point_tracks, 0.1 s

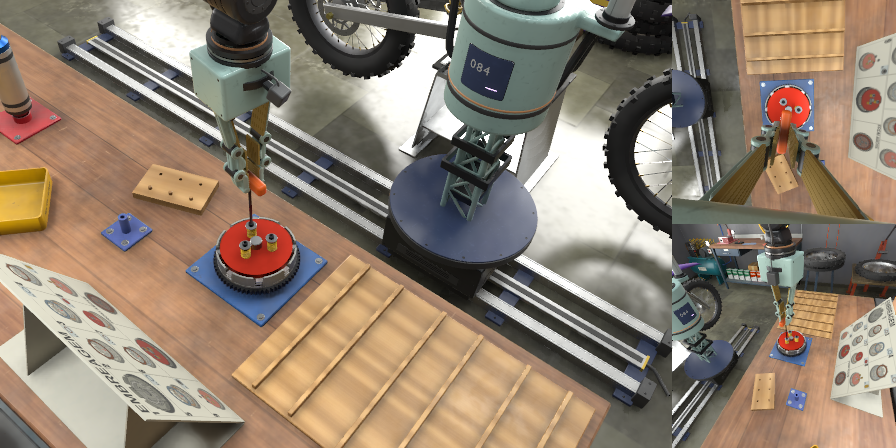R -146 -83 1050, -6 66 75, -74 47 -47, 16. Base. Camera 960, 6 -66 -75
0: (243.6, 116.1, 0.960)
1: (255.8, 168.3, 1.059)
2: (238.3, 177.7, 1.042)
base: (0.000, 0.000, 0.000)

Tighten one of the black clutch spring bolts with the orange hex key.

0: (243.0, 116.3, 0.960)
1: (250.0, 169.4, 1.056)
2: (243.1, 177.1, 1.043)
